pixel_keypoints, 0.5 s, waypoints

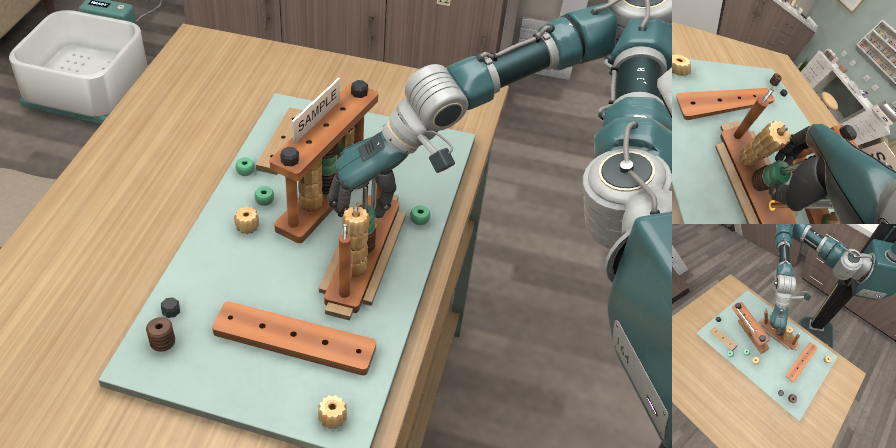R 41 -17 1335, 0 69 72, -98 15 -14, 27, tips 15 22 125, 24 64 126, 6 65 125, -10 43 56, -22 42 51. Base. Camera 1064, 0 -69 -72

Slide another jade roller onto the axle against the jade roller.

R528395501543478501508487500t500495500i500508500m500507500r500499501l500500500 B500500500
